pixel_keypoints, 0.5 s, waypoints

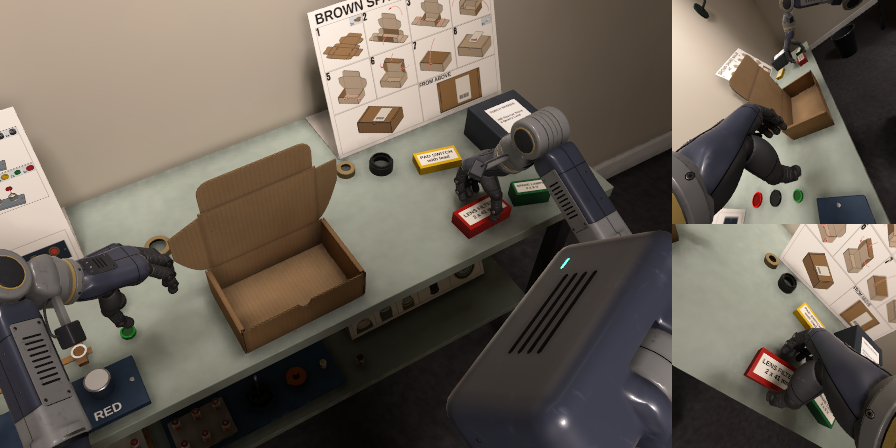R 266 -37 1232, 11 75 65, -53 -51 68, 65, tips 15 7 124, 21 87 125, 4 87 125, -13 87 122, -27 89 109. L -274 115 970, 17 53 83, -72 65 -26, 62, tips 15 -8 124, 21 -85 125, 4 -85 125, -12 -86 122, -28 -88 109. Base. Camera 1758, -2 -65 -76

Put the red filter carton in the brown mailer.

R643405512658500510625465512t500500500i500500500m500500500r500500500l500500500 L276557500292643501334589499t500500500i500501500m500500500r500500500l500500500 B500500500
